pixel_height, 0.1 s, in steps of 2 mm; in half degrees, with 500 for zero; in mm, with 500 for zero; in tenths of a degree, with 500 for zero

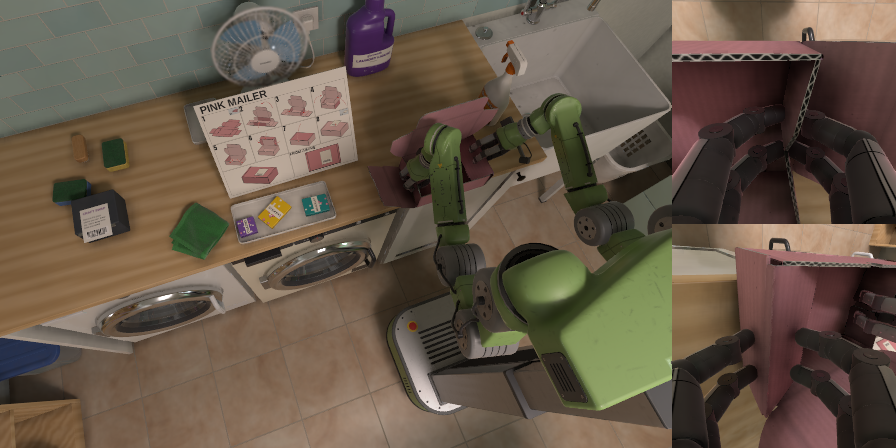R 453 1045 640, -58 81 -4, -74 -55 -38, 33, tips 18 -32 146, 18 17 145, -18 13 145, -18 -33 146. L 261 1092 568, -9 99 6, -95 -7 -31, 0, tips 19 9 145, 18 -5 146, -18 -5 146, -18 9 146. Base. Camera 2021, 2 93 36, 100 -2 0

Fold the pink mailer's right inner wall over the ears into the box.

R475154488500500501497t500501499i500499499m500498498r500501499 L412183461499500500501t500489496i498511496m498511495r499486494 B500500500
